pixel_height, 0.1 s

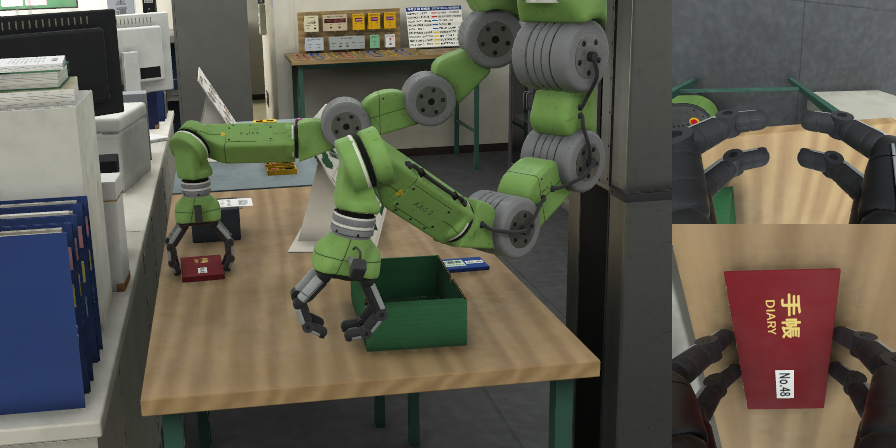R -298 590 1921, 0 100 0, 98 0 18, 87, tips 18 -52 147, 18 50 147, -18 50 146, -18 -50 147. L -22 504 1280, -20 98 -3, -97 -21 -13, 24, tips 19 20 131, 18 -20 131, -18 -20 131, -18 20 131. Base. Camera 605, -1 26 97, 100 4 0

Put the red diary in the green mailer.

R201264014500500500479t500510500i500478498m500478499r500522498 L332334101t500500500i500500500m500500500r500500500 B500500500
